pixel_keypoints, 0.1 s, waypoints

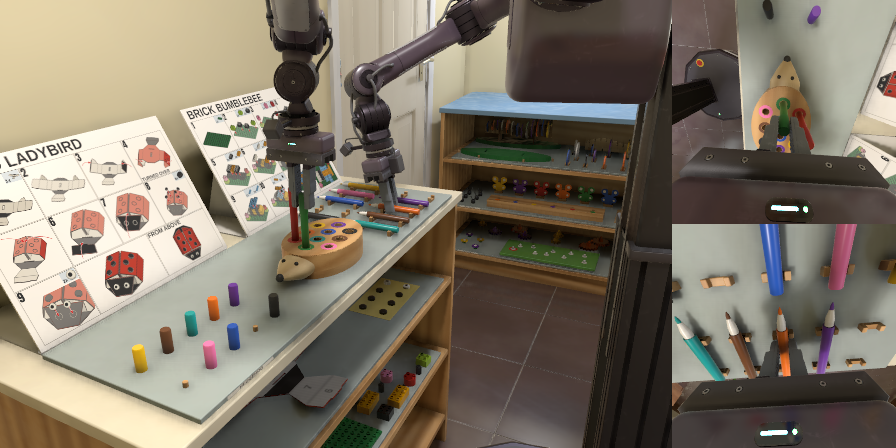R 127 -41 1304, 23 94 25, 49 -34 81, 13. L -58 -41 1002, 3 93 37, -87 -16 46, 15. Base. Camera 468, -3 -93 -36

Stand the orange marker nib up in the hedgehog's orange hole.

R542382494551461498555457490 L462365499455464501478469496 B500501500
